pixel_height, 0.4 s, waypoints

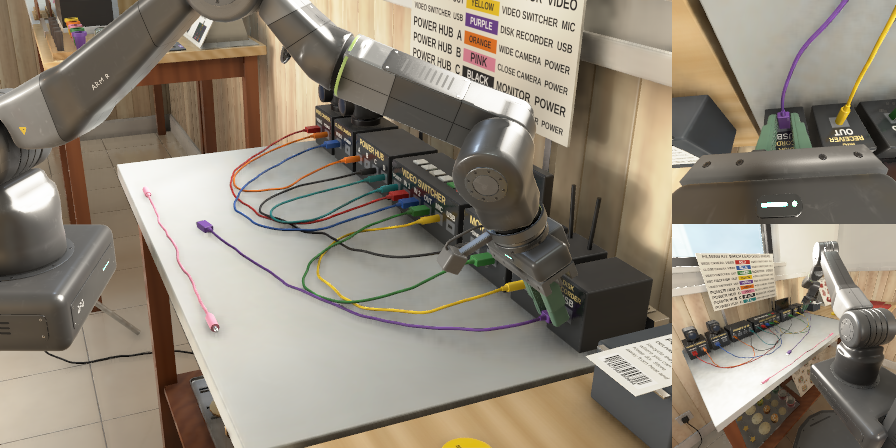R 262 484 855, 41 89 17, -37 0 93, 19. Camera 534, 0 40 92, 100 0 0

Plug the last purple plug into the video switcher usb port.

R548303058500500500511
